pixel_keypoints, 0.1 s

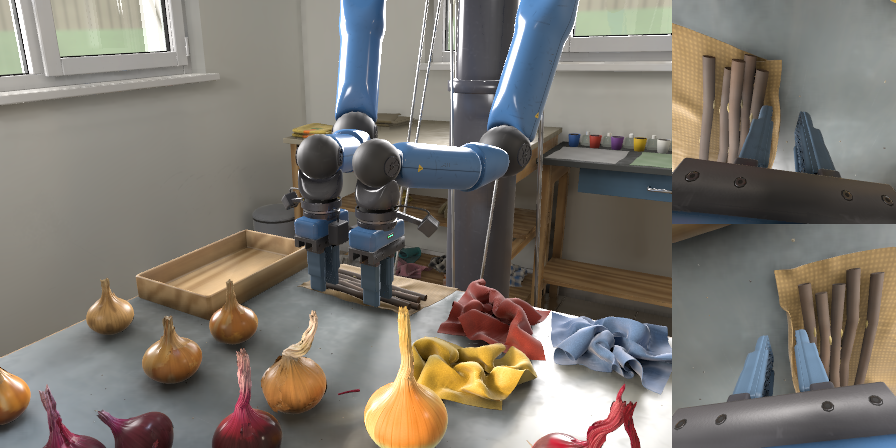R -20 100 1045, 3 95 31, 60 -27 75, 26. L 70 117 979, 3 95 31, -60 27 -75, 26. Base. Camera 452, -3 -95 -31

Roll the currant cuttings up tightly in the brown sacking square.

R485491502480593502496580502 L540507502 B500500500
